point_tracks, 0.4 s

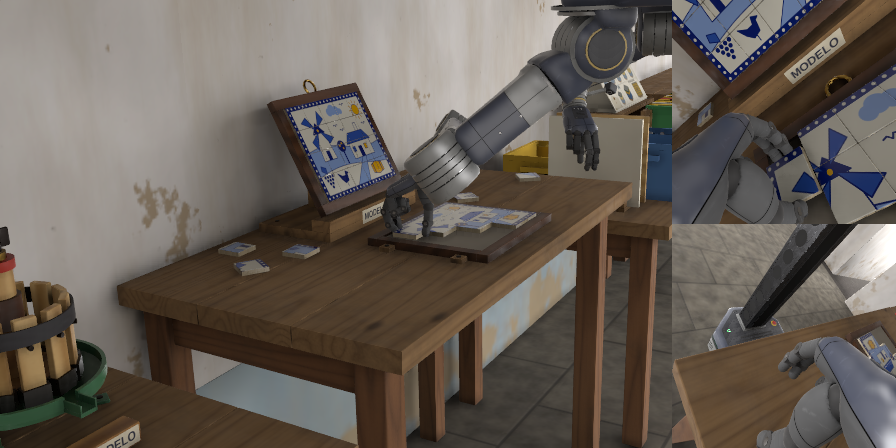R 625 -156 2116, 5 96 27, 2 27 -96, 69, tips 15 5 125, 24 89 126, 6 89 125, -10 40 66, -21 39 59. L 152 8 1733, 4 96 27, 83 12 -55, 49, tips 15 -12 124, 24 -76 126, 6 -77 125, -10 -43 56, -22 -42 51. Base. Camera 522, -5 -96 -27
0: (586.0, 112.9, 2.084)
1: (579.2, 157.3, 2.159)
2: (590.0, 164.2, 2.073)
3: (0.015, 0.005, 0.125)
4: (0.024, 0.089, 0.126)
5: (0.006, 0.089, 0.125)
6: (-0.010, 0.040, 0.066)
7: (-0.021, 0.039, 0.059)
10: (407.9, 169.6, 1.700)
11: (424.0, 229.0, 1.714)
12: (394.3, 224.9, 1.752)
13: (0.015, -0.012, 0.124)
14: (0.024, -0.076, 0.126)
15: (0.006, -0.077, 0.125)
16: (-0.010, -0.043, 0.056)
17: (-0.022, -0.042, 0.051)
base: (0.000, 0.000, 0.000)

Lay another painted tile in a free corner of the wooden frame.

0: (586.0, 112.9, 2.084)
1: (579.2, 157.3, 2.159)
2: (590.1, 164.2, 2.073)
5: (0.006, 0.089, 0.126)
10: (408.1, 171.5, 1.702)
11: (420.9, 230.3, 1.720)
12: (397.6, 227.1, 1.749)
13: (0.017, -0.036, 0.120)
14: (0.023, -0.063, 0.123)
15: (0.006, -0.065, 0.122)
16: (-0.010, -0.042, 0.056)
17: (-0.021, -0.041, 0.051)
